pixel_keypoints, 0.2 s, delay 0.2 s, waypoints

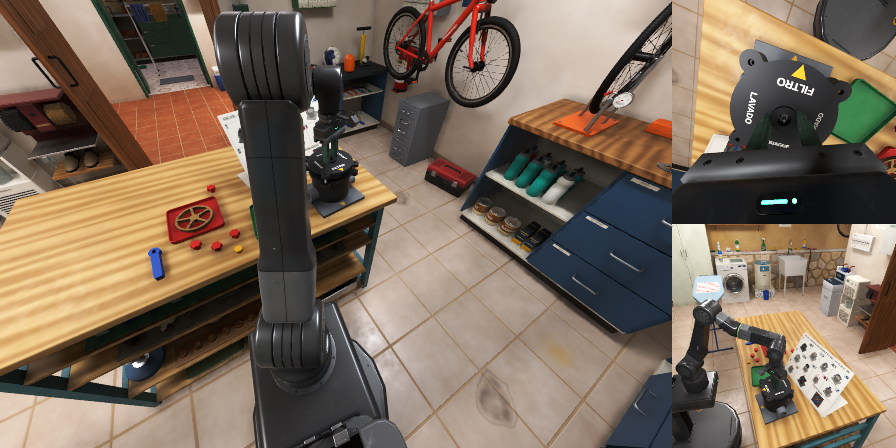R -19 -228 765, 0 67 74, -54 63 -56, 37. Base. Camera 586, 0 -67 -74

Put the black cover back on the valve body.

R493351510497399505490408513 B500500500
